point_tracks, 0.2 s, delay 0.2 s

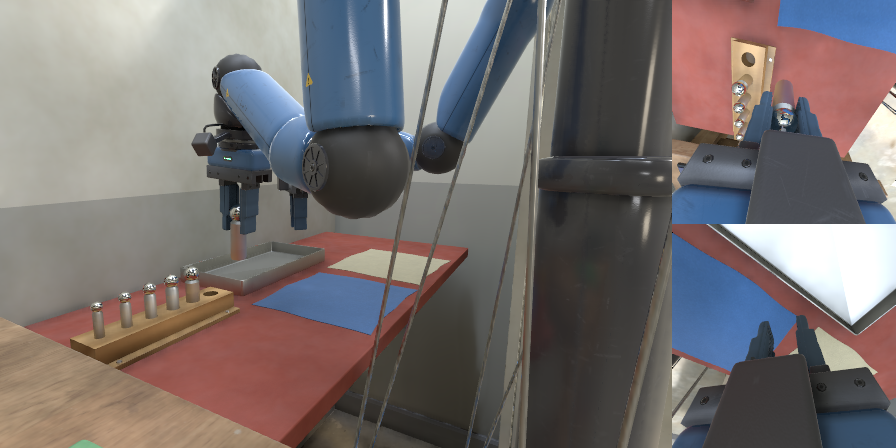R -87 -2 899, 0 99 17, -29 -16 94, 29. L -160 0 637, -6 97 25, 87 17 -46, 28. Base. Camera 1082, 1 -99 -17
0: (297.0, 170.3, 0.879)
1: (299.8, 224.0, 0.876)
2: (295.6, 220.6, 0.922)
10: (238.3, 149.1, 0.607)
11: (249.4, 225.4, 0.626)
12: (227.3, 220.3, 0.648)
base: (0.000, 0.000, 0.000)

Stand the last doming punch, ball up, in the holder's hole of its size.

0: (297.3, 170.1, 0.878)
1: (300.1, 223.8, 0.875)
2: (295.8, 220.4, 0.921)
10: (210.8, 146.9, 0.640)
11: (218.9, 218.9, 0.663)
12: (202.6, 214.5, 0.681)
